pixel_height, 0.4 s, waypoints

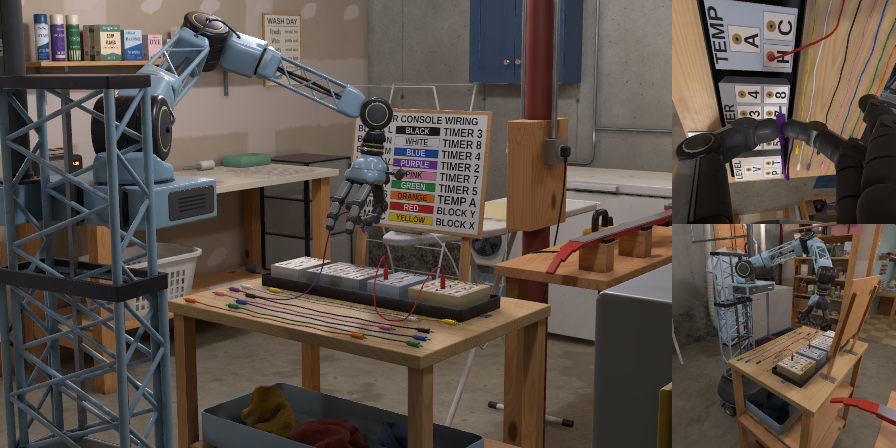R 65 415 2496, -12 99 -7, -62 -13 -77, 3, tips 0 -17 159, 30 94 177, 0 9 164, -30 94 176. Base. Camera 607, 0 16 99, 100 1 0

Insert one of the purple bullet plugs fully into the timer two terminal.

R352224176523507530497t500524482i500500500m500462466r500501500 B500500500
